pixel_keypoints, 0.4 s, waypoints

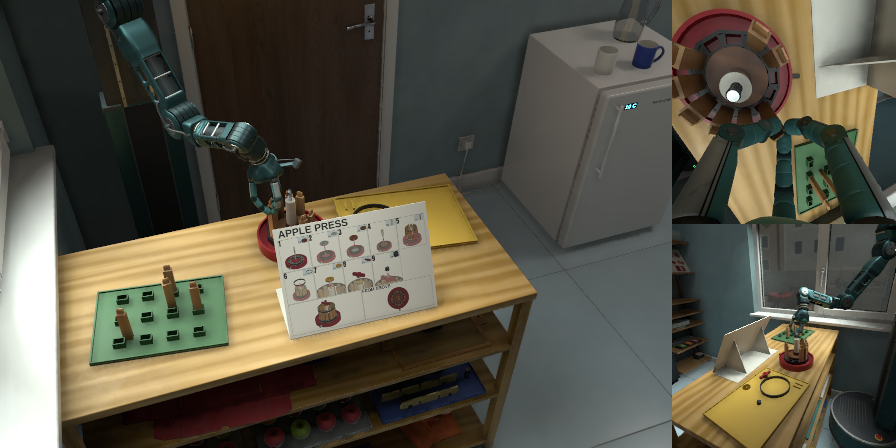R -178 -42 1847, 15 91 39, -41 42 -81, 5, tips 0 -12 152, 8 5 151, -10 6 152. Base. Camera 1344, -1 -76 -65

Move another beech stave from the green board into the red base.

R430418505438476503436480507t500501499i500500500m502499499 B500500500
